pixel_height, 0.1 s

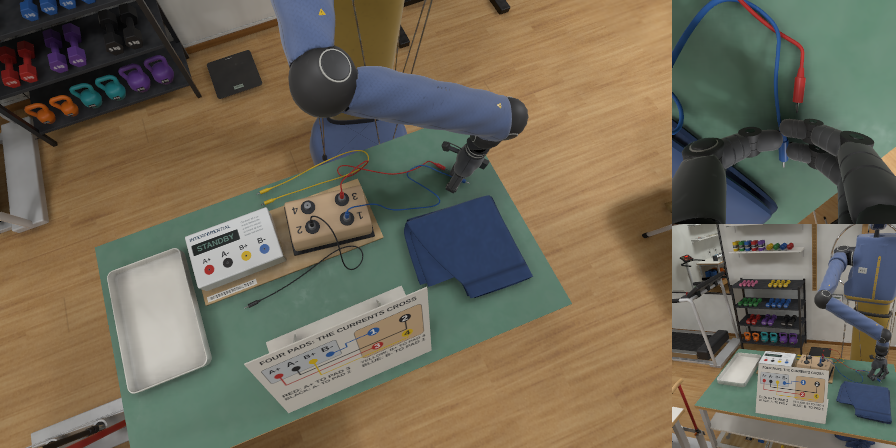R 347 1037 474, 0 100 1, 52 0 86, 0, tips 0 -13 157, 15 4 159, -15 14 160. Base. Camera 1047, -3 95 30, 100 3 0

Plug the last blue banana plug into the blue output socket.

R457174030t500510494i500491495m500489494 B500500500
